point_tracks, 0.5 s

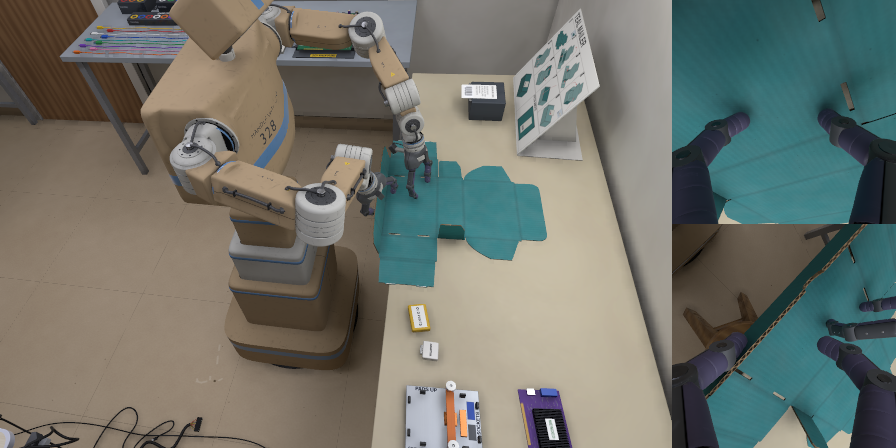R 133 -65 1254, 38 24 89, 65 -76 -8, 60, tips 0 -40 146, 0 37 147. L 256 -113 1351, 26 70 67, 57 -67 48, 59, tips 0 37 146, 0 -38 147. Base. Camera 1822, -9 -62 -78
0: (369.1, 186.2, 1.147)
1: (373.2, 210.5, 1.257)
2: (392.2, 188.6, 1.251)
3: (0.000, -0.040, 0.146)
4: (0.000, 0.037, 0.147)
10: (414.8, 153.3, 1.271)
11: (426.5, 177.4, 1.370)
12: (414.1, 193.8, 1.332)
13: (0.000, 0.037, 0.146)
14: (0.000, -0.038, 0.147)
base: (0.000, 0.000, 0.000)

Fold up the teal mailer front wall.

0: (390.5, 186.3, 1.142)
1: (391.9, 214.9, 1.244)
2: (408.2, 194.3, 1.250)
3: (0.000, -0.034, 0.145)
10: (413.7, 156.2, 1.281)
11: (424.0, 181.1, 1.377)
12: (414.0, 194.3, 1.347)
13: (0.000, 0.035, 0.146)
14: (0.000, -0.033, 0.147)
